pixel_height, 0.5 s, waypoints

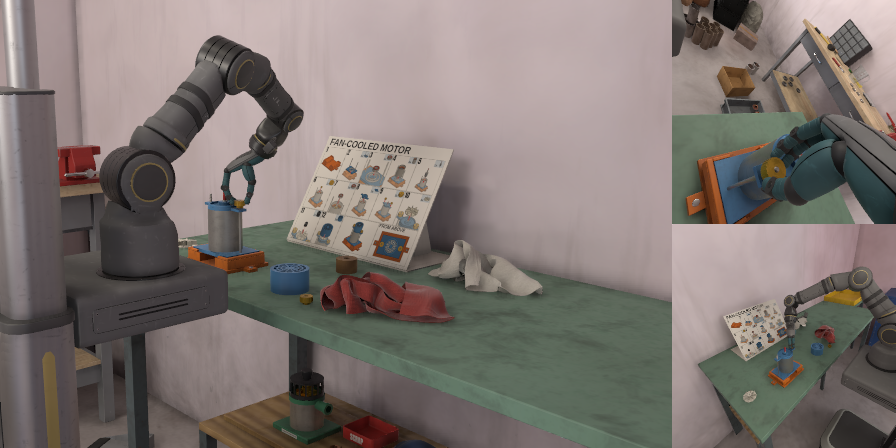R -212 305 1775, 2 100 -1, -97 2 25, 19, tips 12 23 104, 20 54 106, 5 55 105. Base. Camera 463, 0 20 98, 100 -1 0

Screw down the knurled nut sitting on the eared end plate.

R238198158500629501484t502514496i499492497m499493497 B500500500
